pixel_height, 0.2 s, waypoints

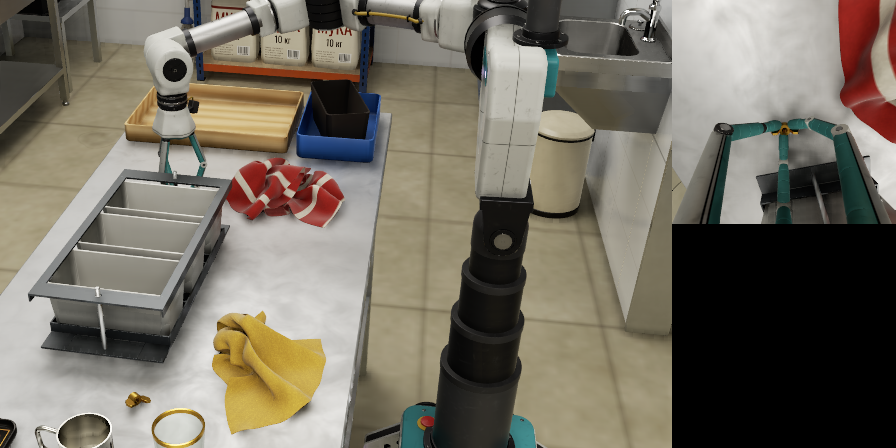R -302 915 1627, 0 100 0, 63 0 -78, 12, tips 0 -11 198, 11 7 199, -12 6 199. Base. Camera 926, 2 51 86, 100 -3 0

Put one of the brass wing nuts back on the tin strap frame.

R177185032500500500488t500511496i484491493m516491493
